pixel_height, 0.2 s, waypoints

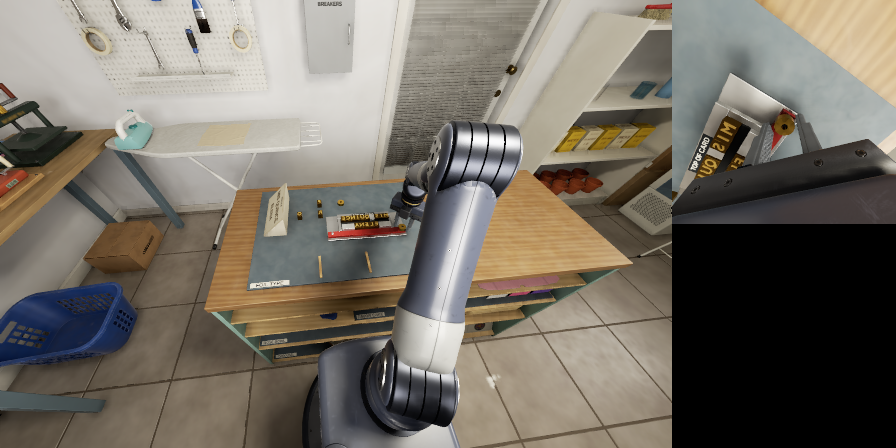R 240 610 530, 0 100 0, 82 0 -57, 35. Base. Head -6 49. Camera 655, 0 75 66, 100 0 0

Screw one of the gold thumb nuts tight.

R402224045500399500500 B500500500
